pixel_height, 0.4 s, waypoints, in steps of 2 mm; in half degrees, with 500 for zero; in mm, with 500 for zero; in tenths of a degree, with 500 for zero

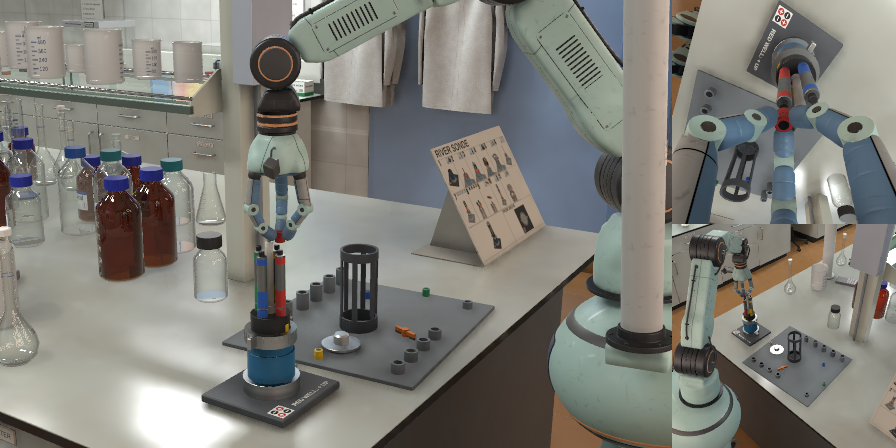R -83 364 1255, 1 100 1, -85 1 53, 10, tips 0 -14 146, 12 6 146, -10 6 146. Base. Camera 1446, 0 27 96, 100 -1 0

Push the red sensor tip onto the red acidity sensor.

R278233538500500501490t500511494i485490491m513492492 B500500500
